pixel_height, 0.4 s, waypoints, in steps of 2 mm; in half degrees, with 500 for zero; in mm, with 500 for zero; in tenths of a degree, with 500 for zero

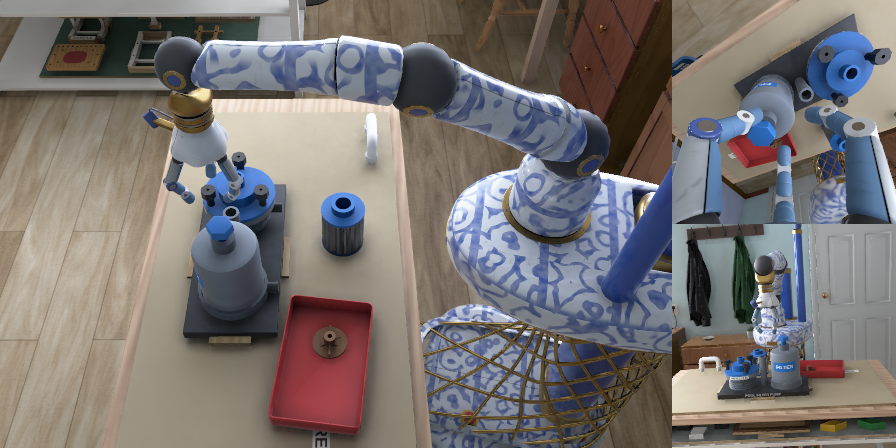R -212 796 709, -1 100 0, 84 1 54, 56, tips 0 -36 147, 31 17 146, -31 18 147. Base. Camera 1874, 0 78 62, 100 0 0

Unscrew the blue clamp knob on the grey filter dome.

R214206540500567499499t500501500i500500500m500500500 B500500500
